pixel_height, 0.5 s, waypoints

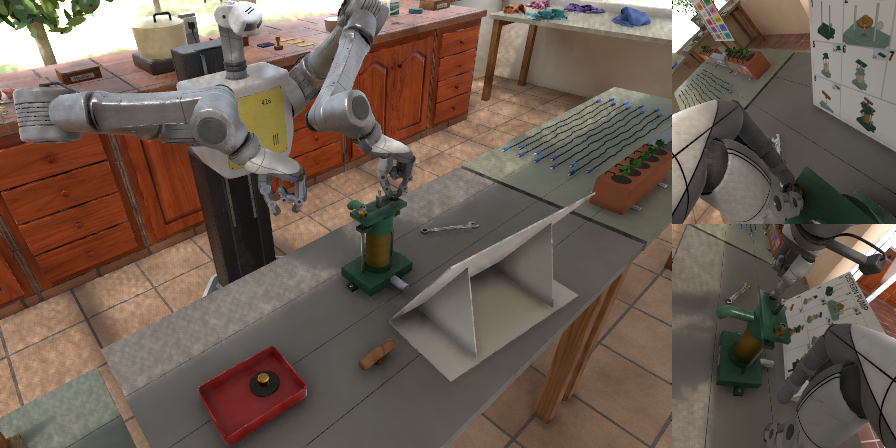R -117 501 788, 0 100 0, 98 0 18, 11, tips 15 31 134, 16 70 135, 7 47 80, -11 43 71. L 123 541 912, 0 100 1, -95 1 -31, 1, tips 16 -37 134, 18 -61 135, 7 -47 75, -11 -44 68. Base. Camera 765, -2 57 82, 100 3 0

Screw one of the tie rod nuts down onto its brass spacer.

R285206265500500500501t500499499i500501500m500500500r500500499 L394190224499622501499t501486495i502514495m500500495r500499494 B500500500
